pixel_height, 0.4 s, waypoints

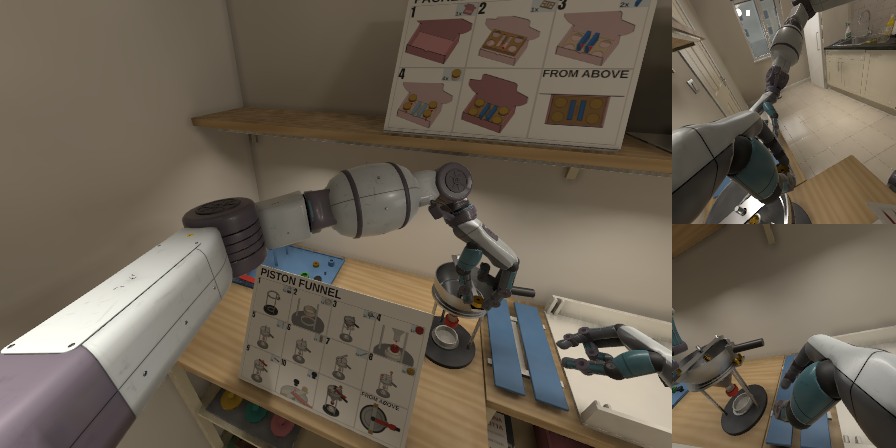R 492 521 330, -68 65 34, 46 0 89, 10, tips 21 37 153, 23 80 154, 8 54 93. L 304 429 396, -9 97 -24, -88 3 46, 5, tips 24 -40 153, 26 -75 154, 9 -56 78. Base. Camera 696, 0 52 85, 100 0 0

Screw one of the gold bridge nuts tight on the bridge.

R570353175500501499501t500500500i500500500m500500500 L478297267501503500495t500466486i505531486m500500500 B500500500
